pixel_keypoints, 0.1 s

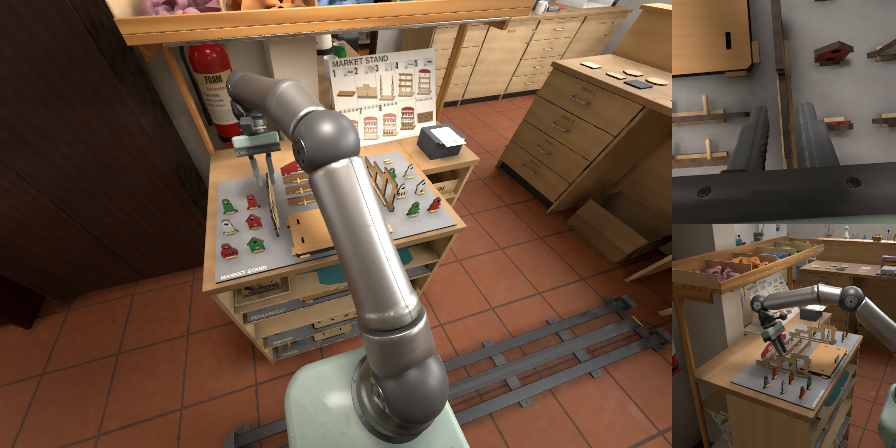R -190 -118 675, 13 91 39, -96 21 -18, 24. Base. Camera 551, 0 -64 -76

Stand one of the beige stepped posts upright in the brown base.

R421378531440443516424447516 B500500500
